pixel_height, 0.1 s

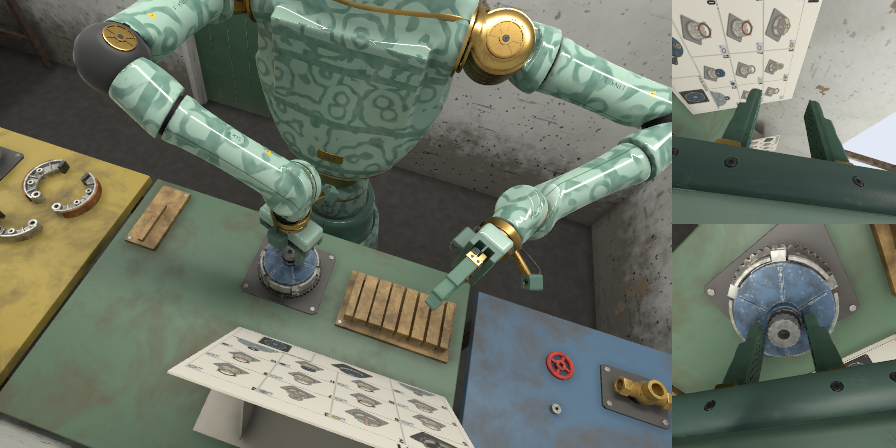R -19 710 385, 0 100 0, 78 0 -63, 40. L 208 547 234, -74 17 -66, -12 -99 -12, 44. Base. Camera 807, 8 84 54, 99 -10 0

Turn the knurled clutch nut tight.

R289251096500440500500 B500500500
